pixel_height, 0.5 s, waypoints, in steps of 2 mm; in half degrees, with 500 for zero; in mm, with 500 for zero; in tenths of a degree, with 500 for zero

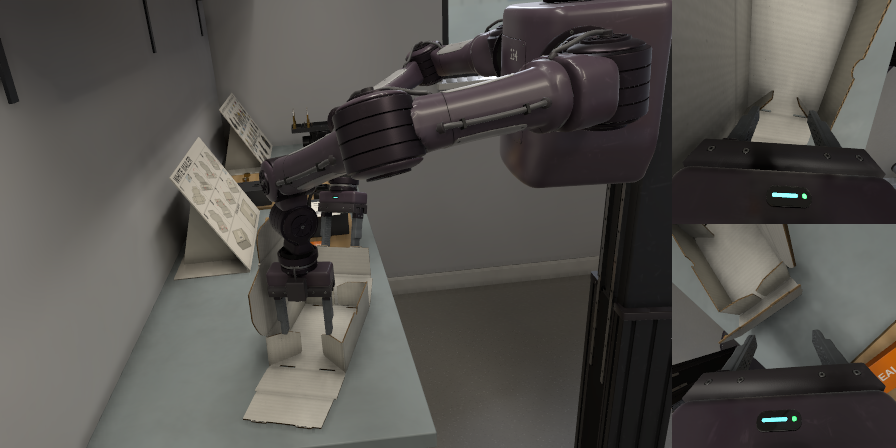R -34 517 1138, -14 91 -38, -74 16 66, 80. L -99 543 849, 0 100 0, 99 0 -15, 70. Base. Camera 1476, -3 38 92, 100 8 0

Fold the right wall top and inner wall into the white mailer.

R336248479500500499500 L308329463500501499500 B500500500
